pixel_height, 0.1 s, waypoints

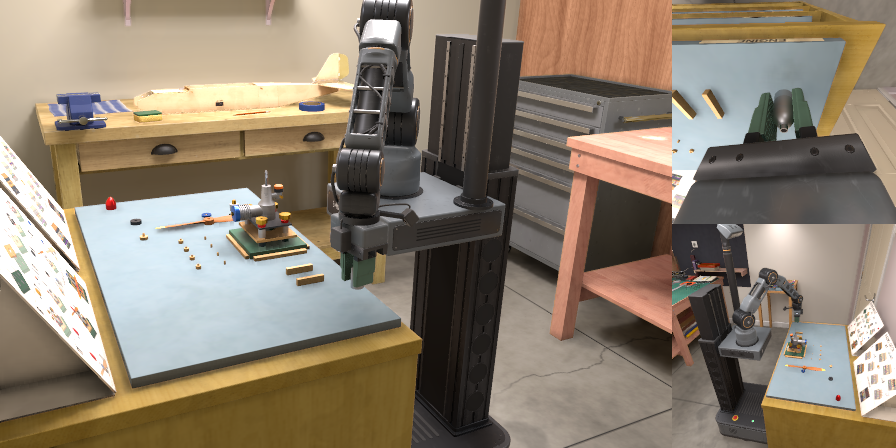R 47 473 1035, 0 100 0, 58 -1 -81, 22. Base. Camera 550, 1 34 94, 100 -2 0

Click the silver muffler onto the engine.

R344250111501500500478 B500500500
